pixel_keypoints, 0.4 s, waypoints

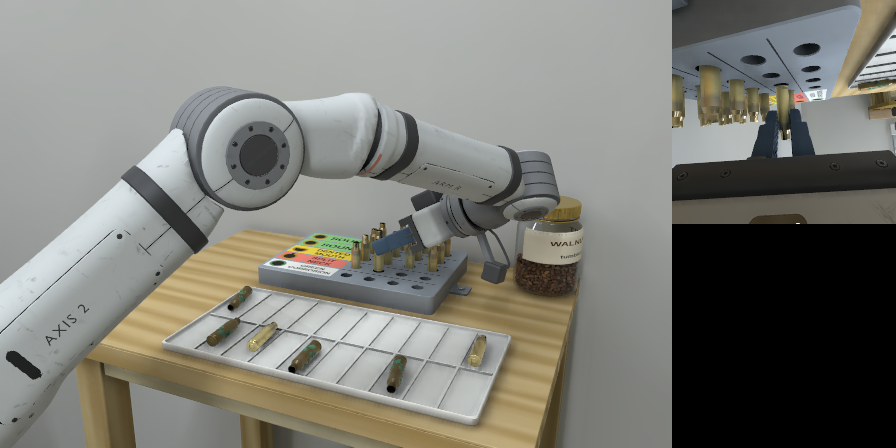R 71 29 892, -69 33 64, -60 23 -76, 12. Camera 355, 0 -96 -29

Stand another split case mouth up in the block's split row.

R616497504554535501543542505
